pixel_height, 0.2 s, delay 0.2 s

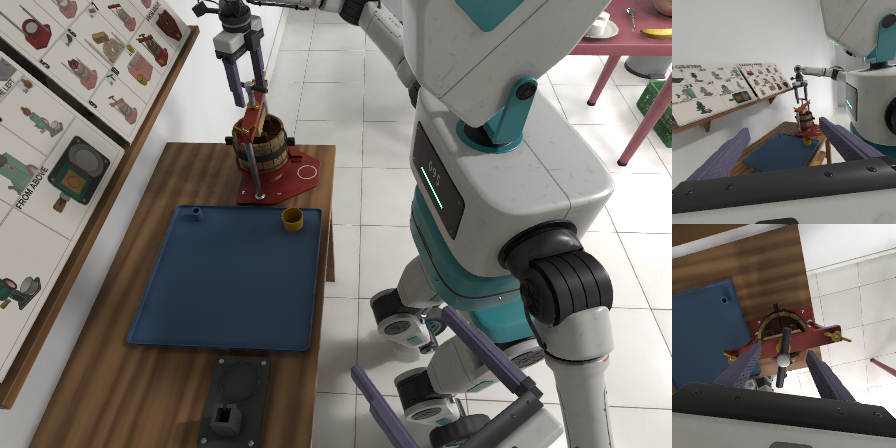R -230 635 947, 0 100 0, 43 0 90, 84. L 74 502 217, -55 7 83, 84 3 55, 128. Base. Camera 918, -2 78 63, 100 2 0

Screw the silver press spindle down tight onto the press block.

R253102284500493503500 L407345416500500500500 B500500500
